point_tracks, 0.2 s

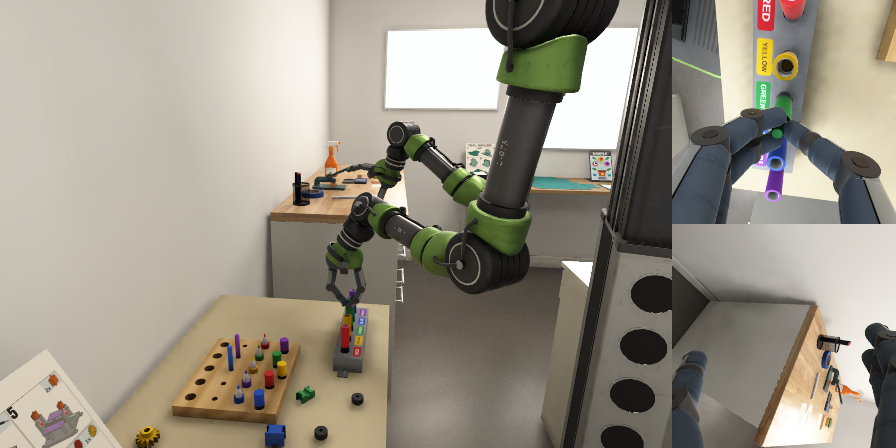R 82 -111 1377, -62 36 69, -40 -91 12, 126, tips 0 -75 146, 12 74 147, -12 74 147. L 28 188 1067, 7 96 27, -99 3 14, 0, tips 0 8 145, 12 -7 146, -12 -8 147. Base. Camera 594, 0 -96 -28
0: (387.4, 171.4, 1.294)
1: (370.1, 208.9, 1.368)
2: (351.6, 167.7, 1.386)
3: (0.000, -0.075, 0.146)
4: (0.012, 0.074, 0.147)
5: (-0.012, 0.074, 0.147)
10: (343.4, 253.4, 1.035)
11: (342.5, 299.1, 1.069)
12: (350.5, 299.0, 1.066)
13: (0.000, 0.008, 0.145)
14: (0.012, -0.007, 0.146)
15: (-0.012, -0.008, 0.147)
base: (0.000, 0.000, 0.000)

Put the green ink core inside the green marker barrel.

10: (345.3, 253.0, 1.034)
11: (342.7, 298.8, 1.068)
12: (354.0, 298.7, 1.064)
13: (0.000, 0.016, 0.145)
14: (0.012, -0.015, 0.146)
15: (-0.012, -0.015, 0.147)
